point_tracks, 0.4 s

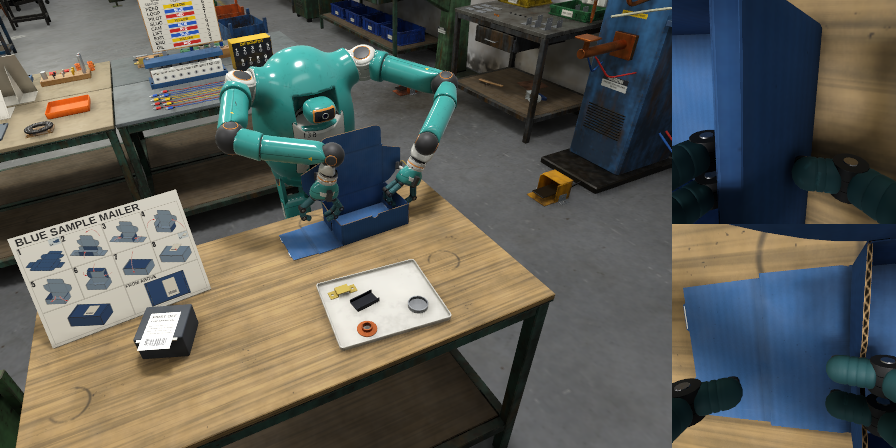R -57 -14 1455, -20 78 60, 90 -9 42, 47, tips 0 -33 130, 12 32 131, -12 32 131. L 200 -62 1556, -37 82 44, 85 10 52, 14, tips 0 13 125, 12 -18 129, -12 -18 129. Base. Camera 1739, -7 -80 -59
0: (323.9, 187.2, 1.384)
1: (307.2, 219.4, 1.441)
2: (326.7, 217.5, 1.469)
3: (0.000, -0.033, 0.130)
4: (0.012, 0.032, 0.131)
5: (-0.012, 0.032, 0.131)
10: (409.7, 173.9, 1.503)
11: (397.9, 205.2, 1.565)
12: (390.1, 203.9, 1.547)
13: (0.000, 0.013, 0.125)
14: (0.012, -0.018, 0.129)
15: (-0.012, -0.018, 0.129)
base: (0.000, 0.000, 0.000)

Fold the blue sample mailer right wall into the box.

0: (324.5, 190.3, 1.390)
1: (306.1, 221.8, 1.445)
2: (326.5, 220.4, 1.476)
4: (0.012, 0.033, 0.132)
5: (-0.012, 0.036, 0.135)
10: (405.5, 177.1, 1.501)
11: (398.6, 207.6, 1.573)
12: (389.9, 207.8, 1.556)
13: (0.000, 0.014, 0.125)
14: (0.012, -0.019, 0.129)
15: (-0.012, -0.019, 0.129)
